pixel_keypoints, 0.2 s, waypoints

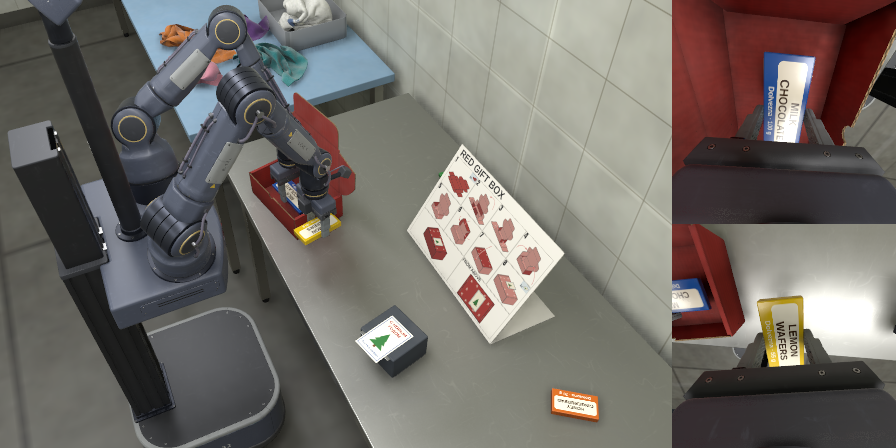R -46 4 1670, 4 69 72, 58 57 -58, 54. L -125 -91 1885, 3 69 72, -81 44 -39, 58. Base. Camera 2127, -3 -69 -72

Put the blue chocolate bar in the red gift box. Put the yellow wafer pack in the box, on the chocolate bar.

R479451500474490499488512502 L454417511448470512467455510 B499500500
